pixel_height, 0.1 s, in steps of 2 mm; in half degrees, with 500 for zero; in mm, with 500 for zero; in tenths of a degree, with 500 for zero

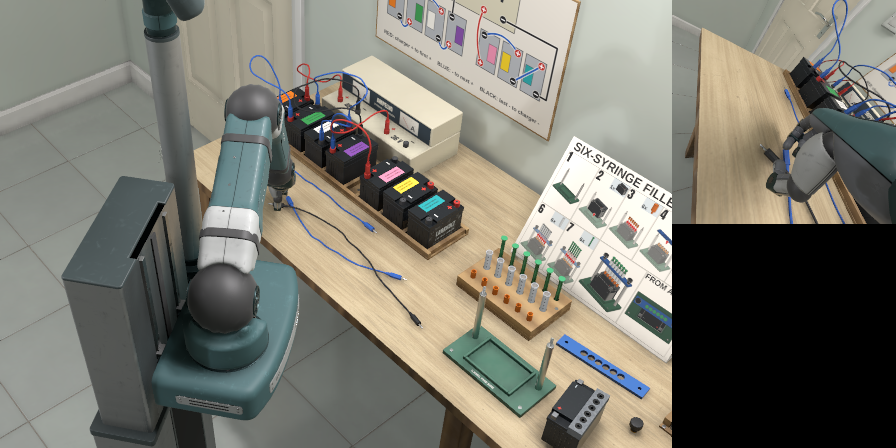R -109 1421 1595, 0 100 3, 11 -3 99, 10, tips 18 29 107, 18 65 108, 6 44 73. Base. Camera 2226, 1 68 73, 100 -2 0

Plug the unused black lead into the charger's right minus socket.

R281202403500501500501t500500500i500500500m500500501 B500500500
